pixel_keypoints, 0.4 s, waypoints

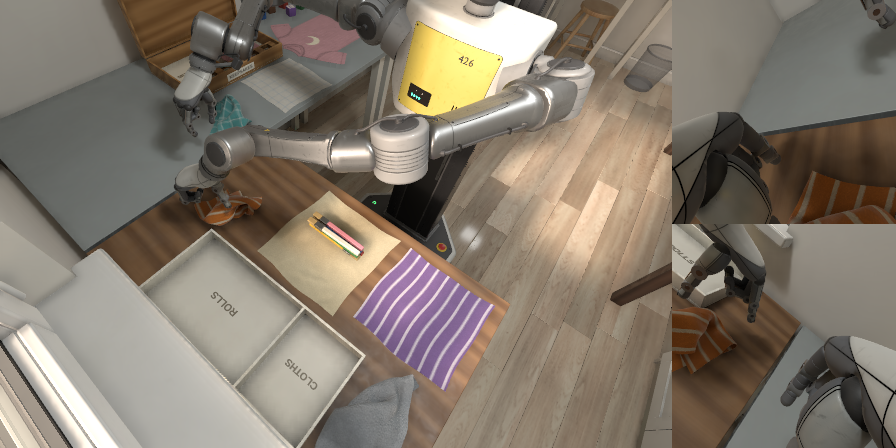R -370 -274 929, -6 56 83, -57 66 -49, 31, tips 13 18 134, 16 84 135, 7 47 80, -11 44 71. L -338 -63 858, -6 56 83, 100 10 1, 71, tips 9 9 133, 16 -109 135, 7 -47 81, -11 -44 72. Base. Camera 774, 6 -56 -83

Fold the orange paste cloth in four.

R354295500375344502359360498t500500500i500500500m500500500r500500500 L373408513400454519368460504t502492501i500507500m500500500r500500500 B500500500
